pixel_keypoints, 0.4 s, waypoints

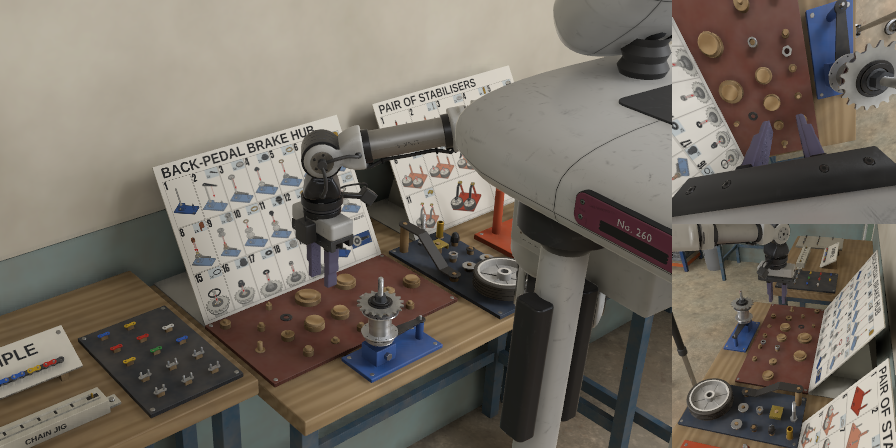R -23 86 1601, 0 89 46, 61 37 -70, 34. Camera 948, 1 -88 -47

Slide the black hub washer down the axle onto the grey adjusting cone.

R448537556440614554459632557
